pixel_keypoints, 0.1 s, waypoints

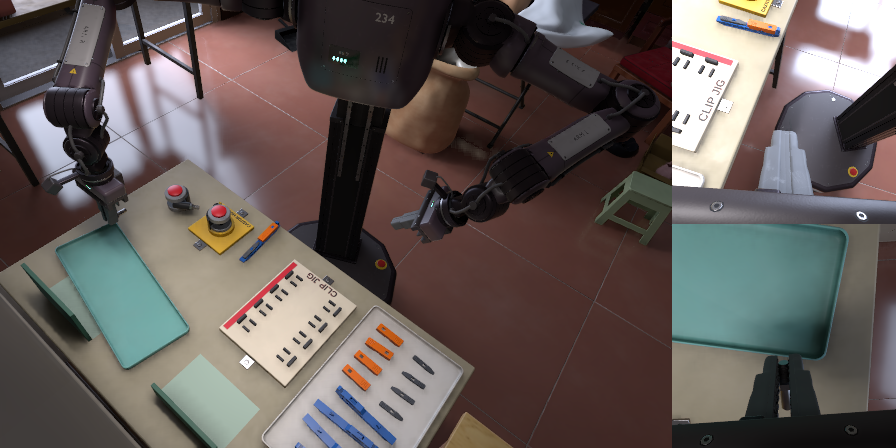R -510 -16 1015, -15 68 72, -80 -51 32, 8. L 133 -2 961, -65 19 74, 43 -70 56, 0. Base. Camera 908, 10 -63 -77

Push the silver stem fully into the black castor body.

R276422511289486511285477511 L584486508545491512536497506 B500500500
